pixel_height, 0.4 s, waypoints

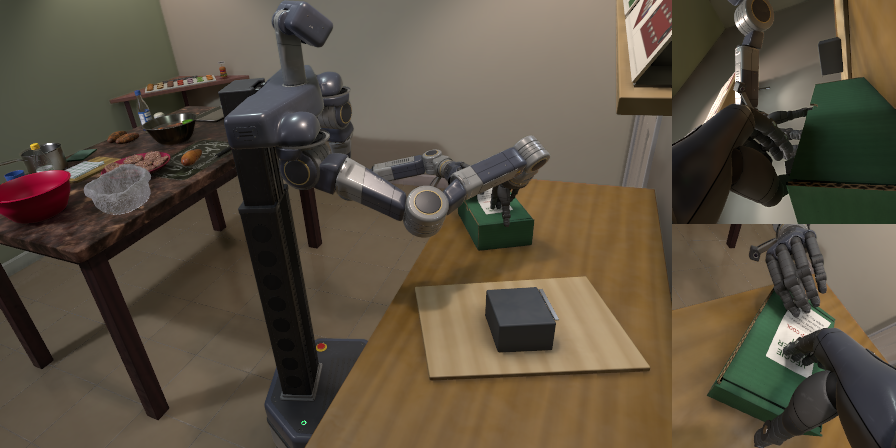R 385 653 1156, -6 100 -4, 1 4 100, 95, tips 15 -8 124, 21 101 126, 4 101 125, -13 102 122, -28 100 104. L 366 638 1280, 78 25 -57, 44 42 79, 20, tips 17 -28 123, 21 -64 125, 3 -63 125, -12 -63 121, -27 -66 109. Base. Camera 752, -5 48 87, 99 11 0

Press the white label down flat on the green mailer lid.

R499215092496500501501t500500501i500500500m499505501r500500500l500500500 L480185118500500500505t498505501i500500500m500499501r500499500l500500500 B500500500
